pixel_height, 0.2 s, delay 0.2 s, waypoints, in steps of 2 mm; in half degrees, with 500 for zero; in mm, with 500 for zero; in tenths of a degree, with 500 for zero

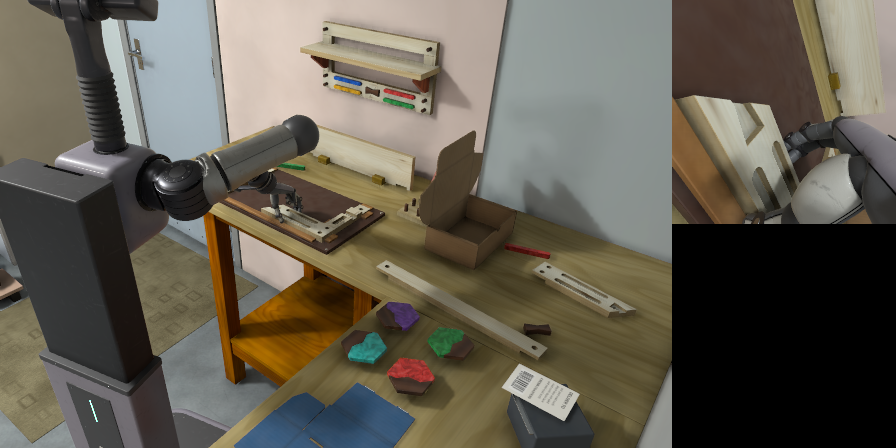R -130 819 1368, 28 93 -24, 63 0 78, 57, tips 10 5 104, 19 75 105, 5 75 106, -9 36 46. Base. Camera 1728, 0 53 85, 100 -1 0

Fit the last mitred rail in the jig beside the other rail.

R294195488501500500523t502485499i500512500m500513499r501498507 B499499500
